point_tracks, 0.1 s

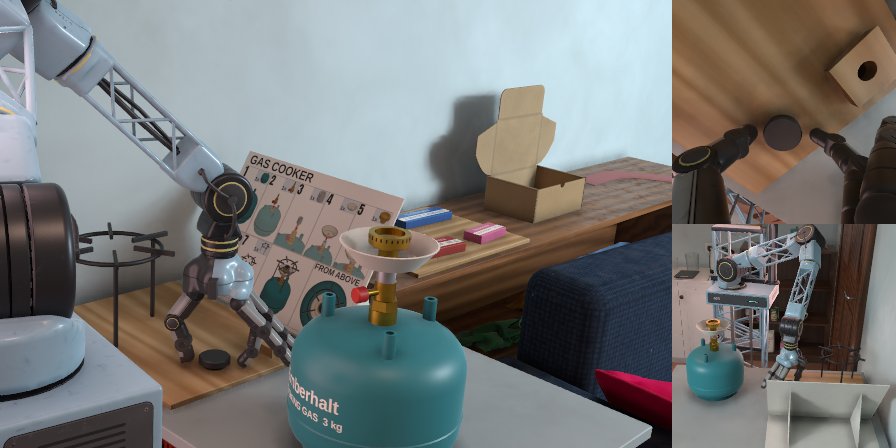R -199 213 1594, -7 95 30, 100 8 -2, 70, tips 0 -48 176, 30 123 158, 0 46 178, -30 125 157. Camera 1454, 7 -95 -30
0: (217.2, 284.0, 1.558)
1: (187.9, 349.3, 1.595)
2: (242.1, 353.6, 1.594)
3: (0.000, -0.048, 0.176)
4: (0.030, 0.123, 0.158)
5: (0.000, 0.046, 0.178)
6: (-0.030, 0.125, 0.157)

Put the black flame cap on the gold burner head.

0: (217.0, 284.2, 1.558)
1: (188.0, 349.5, 1.596)
2: (241.6, 353.8, 1.594)
3: (0.000, -0.046, 0.176)
4: (0.030, 0.125, 0.156)
5: (0.000, 0.044, 0.178)
6: (-0.030, 0.124, 0.157)
